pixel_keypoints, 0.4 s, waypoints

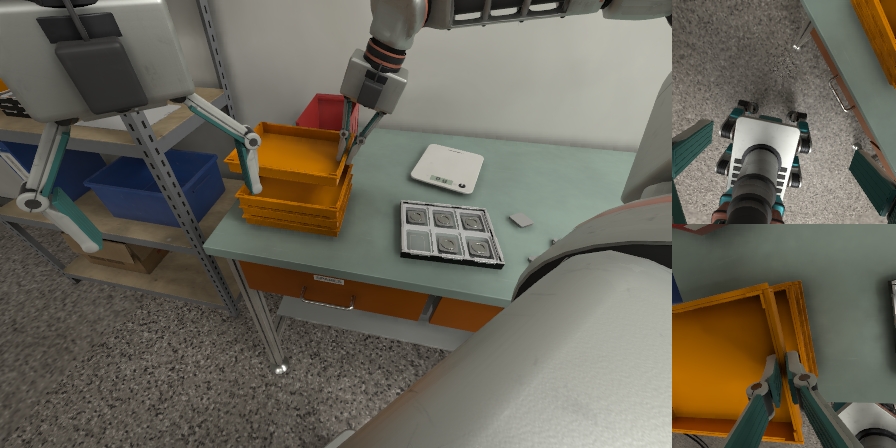R 21 -146 575, -29 63 71, 93 36 7, 7. L -161 -11 292, 0 72 70, 84 -38 39, 144. Camera 463, 0 -72 -70

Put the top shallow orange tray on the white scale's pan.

R606269523570352527578358523 L286307501
